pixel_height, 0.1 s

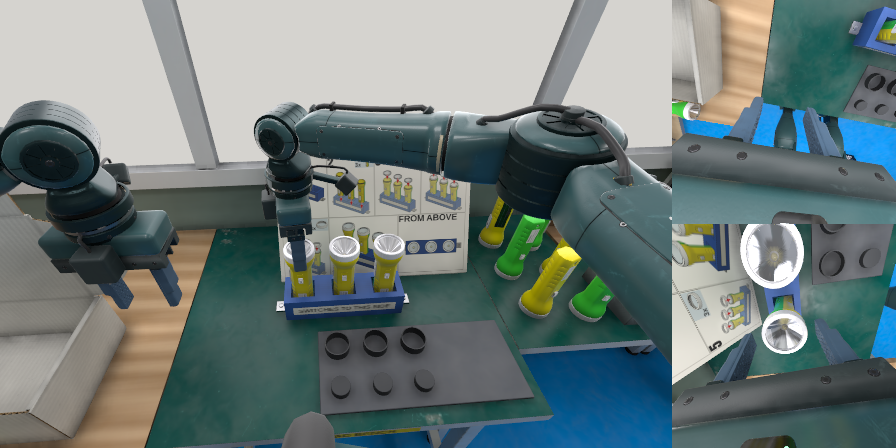R -66 380 392, 1 100 0, 17 0 -99, 75. L -240 330 249, 0 100 0, 100 0 6, 52. Base. Head -4 40. Camera 551, 0 64 77, 100 0 0

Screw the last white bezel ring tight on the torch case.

R297245173500500500500 B500500500 E501500
